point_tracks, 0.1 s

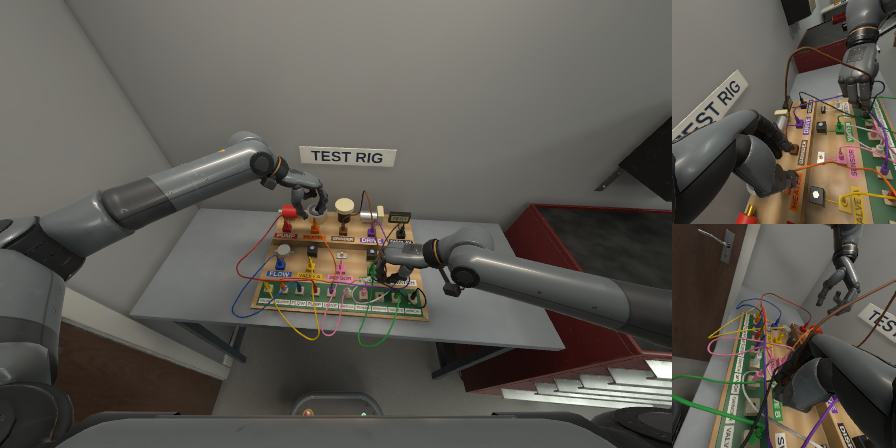R 130 139 588, -21 68 70, -86 -47 21, 2, tips 17 36 124, 24 57 125, 6 53 126, -14 43 56. L -65 -34 615, 10 78 62, -86 38 -34, 27, tips 17 -25 123, 25 -69 125, 6 -68 125, -13 -40 67. Base. Head 0 49. Camera 642, 0 -66 -75
0: (403.8, 248.3, 0.504)
1: (388.2, 278.1, 0.586)
2: (380.6, 273.7, 0.590)
3: (0.017, 0.036, 0.124)
4: (0.024, 0.057, 0.125)
5: (0.006, 0.053, 0.126)
6: (-0.014, 0.043, 0.056)
10: (302.8, 170.0, 0.541)
11: (303.4, 213.7, 0.607)
12: (318.7, 207.4, 0.623)
13: (0.017, -0.025, 0.123)
14: (0.025, -0.069, 0.125)
15: (0.006, -0.068, 0.125)
16: (-0.013, -0.040, 0.067)
base: (0.000, 0.000, 0.000)
head: (0.000, 0.849)

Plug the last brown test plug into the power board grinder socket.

0: (401.0, 256.3, 0.525)
1: (386.0, 283.8, 0.607)
2: (379.4, 280.0, 0.611)
3: (0.018, 0.054, 0.118)
4: (0.023, 0.046, 0.121)
5: (0.006, 0.041, 0.120)
6: (-0.013, 0.042, 0.057)
10: (302.7, 170.0, 0.541)
11: (303.4, 213.7, 0.607)
12: (318.6, 207.4, 0.623)
13: (0.017, -0.026, 0.124)
15: (0.006, -0.069, 0.125)
